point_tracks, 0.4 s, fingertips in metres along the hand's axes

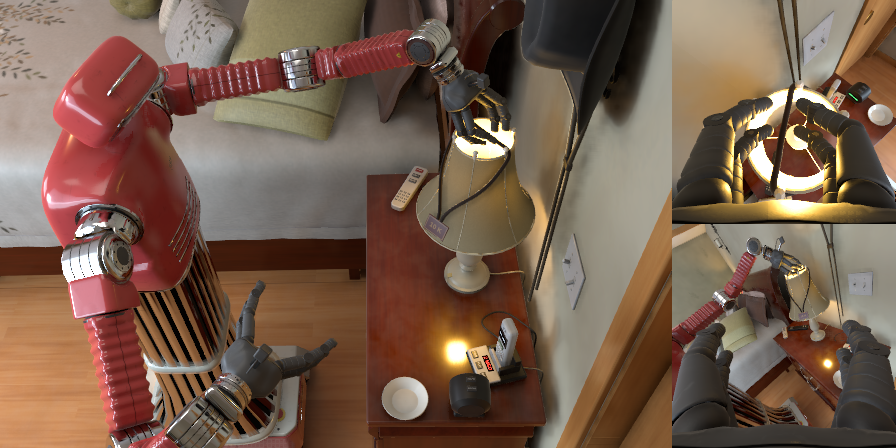R -74 160 1111, 50 -55 67, 78 62 -7, 126, tips 18 -74 147, 18 74 147, -18 74 147, -18 -74 147. L 330 -192 1432, 62 72 31, -67 69 -27, 25, tips 18 20 147, 18 -21 147, -18 -21 147, -18 20 147. Camera 2263, -7 -64 -76
0: (246.7, 372.0, 1.031)
1: (255.0, 292.8, 1.117)
2: (324.5, 349.0, 1.106)
3 thumb: (0.018, -0.074, 0.147)
4 index: (0.018, 0.074, 0.147)
5 middle: (-0.018, 0.074, 0.147)
6 ring: (-0.018, -0.074, 0.147)
10: (459.5, 87.1, 1.395)
11: (484.9, 138.8, 1.426)
12: (498.0, 124.9, 1.438)
13 thumb: (0.018, 0.020, 0.147)
14 index: (0.018, -0.021, 0.147)
15 middle: (-0.018, -0.021, 0.147)
16 ring: (-0.018, 0.020, 0.147)

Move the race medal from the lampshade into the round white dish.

0: (246.5, 371.9, 1.031)
1: (254.8, 292.7, 1.116)
2: (324.3, 348.8, 1.106)
10: (463.6, 92.9, 1.400)
11: (488.8, 144.2, 1.431)
12: (501.9, 130.3, 1.443)
16 ring: (-0.018, 0.021, 0.147)
